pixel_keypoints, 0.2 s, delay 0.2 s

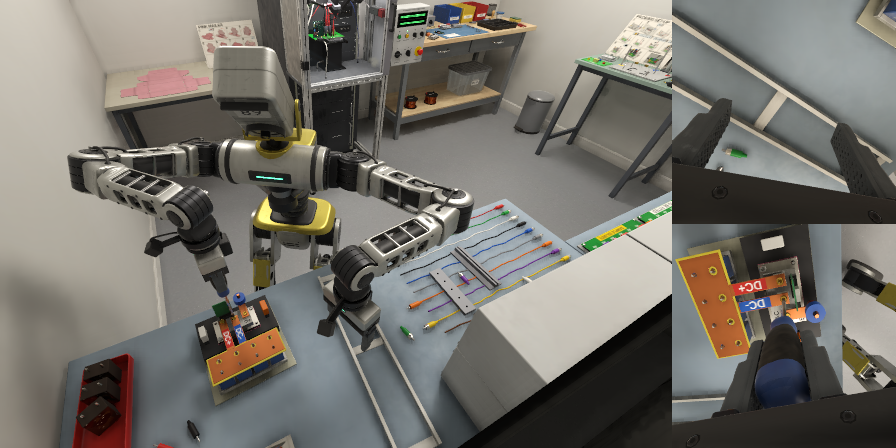R -254 122 700, -1 72 69, -51 -60 62, 29. L 28 225 691, -1 72 69, -69 -51 52, 86. Base. Camera 807, 0 -72 -69

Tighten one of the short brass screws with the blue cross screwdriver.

R366526501387582521378581480 L514608500
